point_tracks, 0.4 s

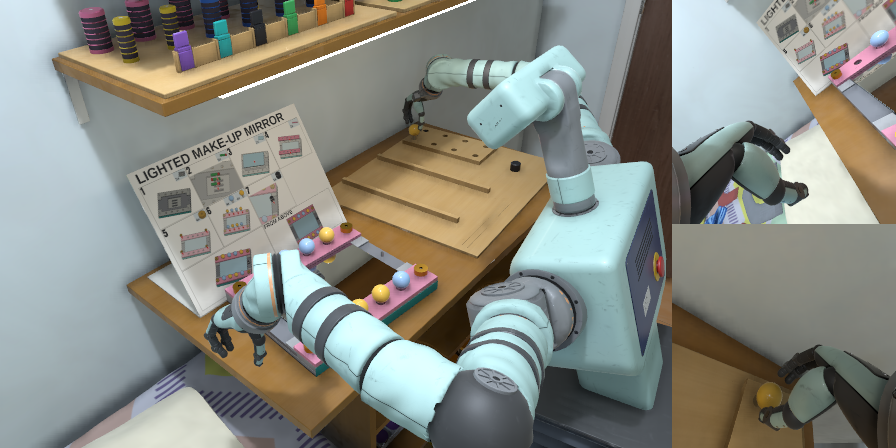R 225 -289 1634, 5 83 56, -46 -48 75, 44, tips 13 11 104, 18 67 106, 3 68 105. L -138 189 836, 5 83 56, 88 22 -41, 42, tips 12 -12 104, 18 -66 105, 3 -67 105. Base. Camera 754, -5 -83 -56
0: (414.6, 81.7, 1.568)
1: (419.7, 126.0, 1.611)
2: (407.2, 118.3, 1.658)
3: (0.013, 0.011, 0.104)
4: (0.018, 0.067, 0.106)
5: (0.003, 0.068, 0.105)
10: (228.2, 289.7, 0.769)
11: (258.7, 358.8, 0.823)
12: (224.2, 345.3, 0.849)
13: (0.012, -0.012, 0.104)
14: (0.018, -0.066, 0.105)
15: (0.003, -0.067, 0.105)
base: (0.000, 0.000, 0.000)

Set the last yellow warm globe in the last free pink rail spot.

0: (414.4, 85.4, 1.574)
1: (419.5, 129.5, 1.617)
2: (407.0, 121.7, 1.665)
5: (0.003, 0.067, 0.105)
10: (228.1, 289.7, 0.769)
11: (258.6, 358.8, 0.823)
12: (224.4, 345.5, 0.849)
13: (0.012, -0.013, 0.105)
